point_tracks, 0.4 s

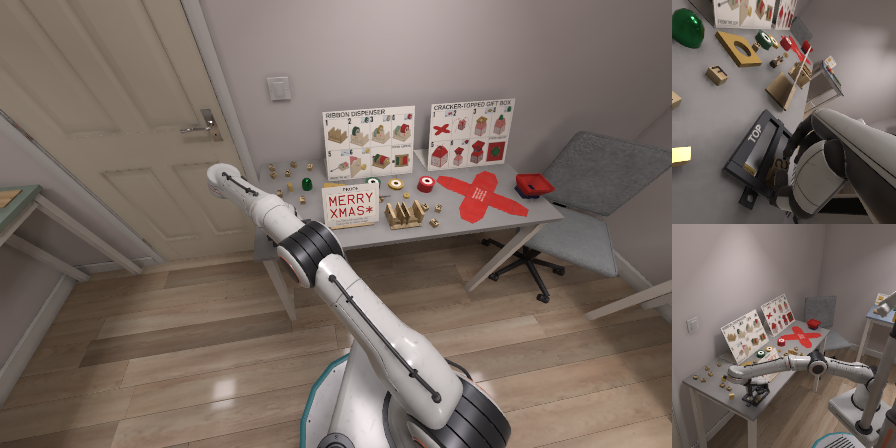R -187 49 856, 5 79 61, 99 -11 7, 11, tips 24 43 155, 25 90 157, 9 61 105, -14 57 94, -30 55 85. Base. Camera 721, 0 -64 -77
0: (278.7, 209.6, 0.782)
1: (280.9, 236.5, 0.855)
2: (289.3, 235.6, 0.857)
3: (0.024, 0.043, 0.155)
4: (0.025, 0.090, 0.157)
5: (0.009, 0.061, 0.105)
6: (-0.014, 0.057, 0.094)
7: (-0.030, 0.055, 0.085)
base: (0.000, 0.000, 0.000)

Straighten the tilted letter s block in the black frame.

0: (279.0, 209.5, 0.782)
1: (282.7, 236.3, 0.855)
2: (288.1, 235.7, 0.857)
3: (0.025, 0.052, 0.152)
4: (0.026, 0.080, 0.154)
5: (0.009, 0.061, 0.100)
6: (-0.014, 0.057, 0.090)
7: (-0.029, 0.055, 0.081)
